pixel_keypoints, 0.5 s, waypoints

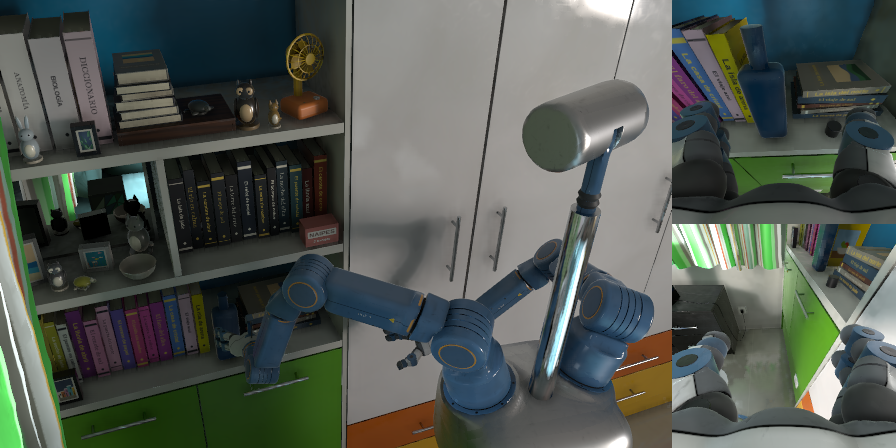R 176 357 1773, -94 33 -2, -20 -52 83, 103, tips 0 -64 116, 15 62 117, -15 62 117. L -249 293 1678, -33 -26 91, 94 -18 29, 115, tips 0 72 116, 15 -71 117, -15 -71 117. Camera 1315, 0 -85 -53

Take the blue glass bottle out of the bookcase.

R598665502565708502553664502t500500500i500500500m500500500 L417687501431649500384667500i500501500m500501500
